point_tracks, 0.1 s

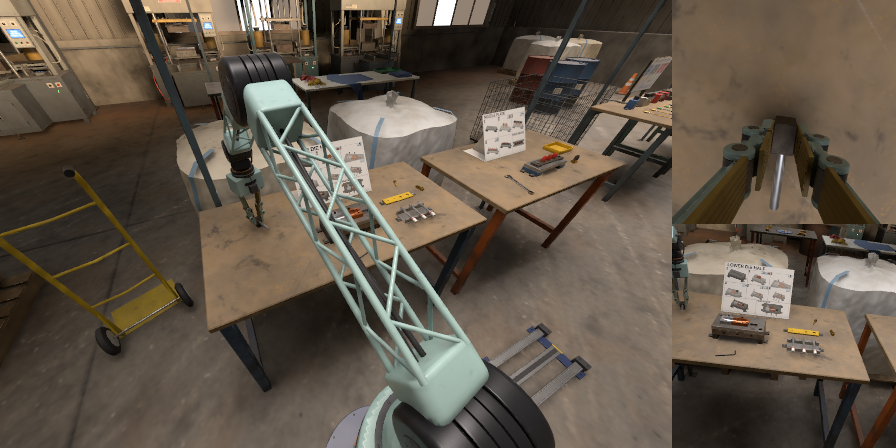R -373 -29 1126, 0 75 67, 68 -49 55, 25. Base. Camera 775, 0 -75 -67
0: (249.6, 195.9, 1.046)
1: (251.5, 219.2, 1.113)
2: (259.8, 214.6, 1.138)
base: (0.000, 0.000, 0.000)

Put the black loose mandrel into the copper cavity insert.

0: (251.8, 191.4, 1.030)
1: (254.8, 214.5, 1.102)
2: (260.7, 211.5, 1.118)
